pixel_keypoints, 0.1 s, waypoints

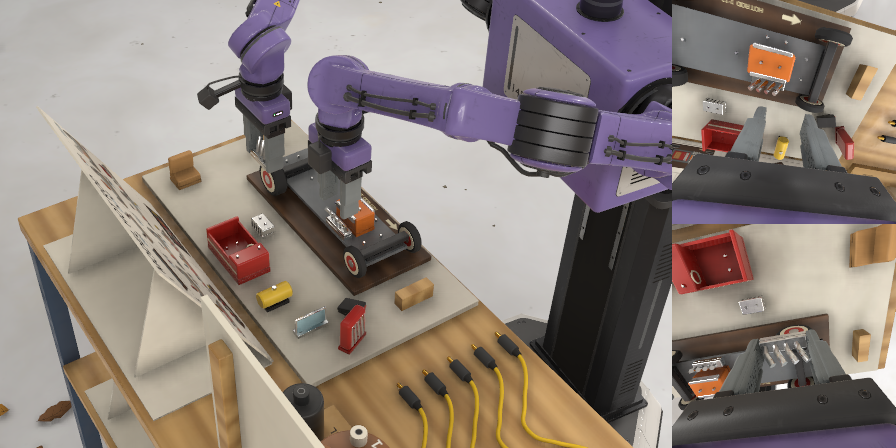R -117 -115 1644, -1 75 66, -55 -56 62, 53. L 4 -37 1530, -1 75 67, 58 54 -60, 43. Base. Camera 1914, 0 -75 -67

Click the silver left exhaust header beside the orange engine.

R471300478483409481463379478 L509421471520529475494502470 B500500500
